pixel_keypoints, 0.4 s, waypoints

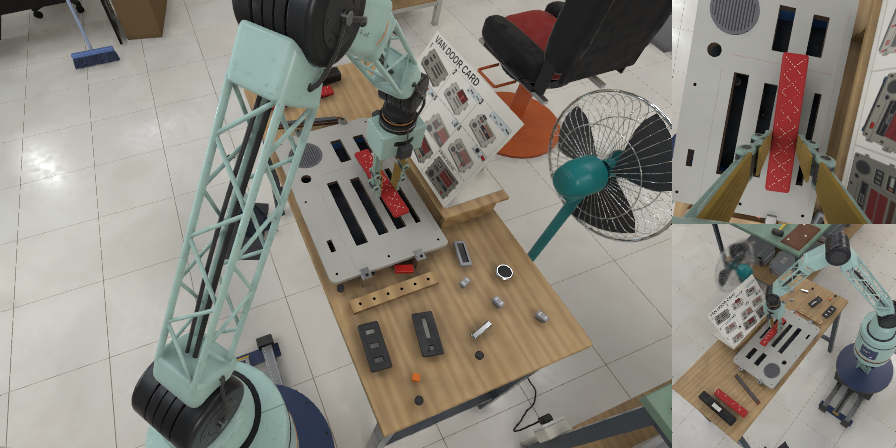R 144 -112 1197, -1 55 83, 91 -34 24, 47. Base. Camera 1036, 0 -57 -82

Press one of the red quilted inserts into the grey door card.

R559417504546463505563455501 B500500500
